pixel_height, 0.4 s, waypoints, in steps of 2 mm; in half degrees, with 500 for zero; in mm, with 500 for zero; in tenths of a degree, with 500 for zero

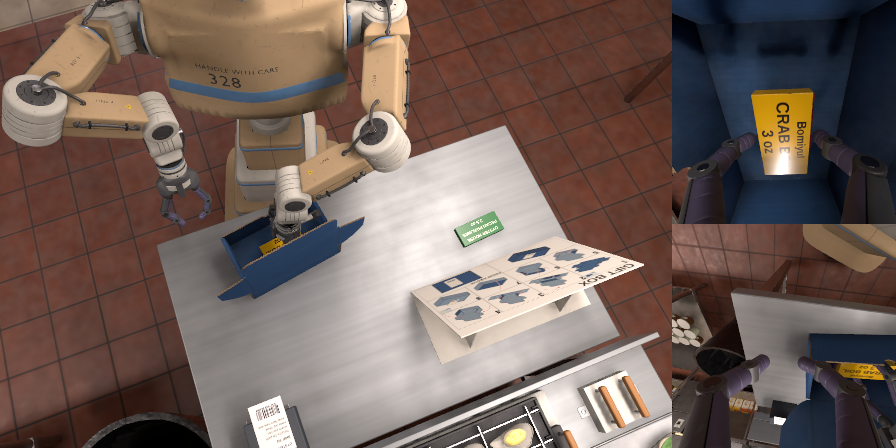R -330 1127 391, 6 90 -42, 91 12 39, 32, tips 0 -25 146, 0 24 146. L -118 1223 351, -15 99 -9, 50 0 -87, 66, tips 0 42 146, 0 -40 147. Base. Camera 2081, 1 95 32, 100 -1 0

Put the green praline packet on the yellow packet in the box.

R191217477500500500499t500500500i500500500 L282242441500500500503t500503500i500497500 B500500500
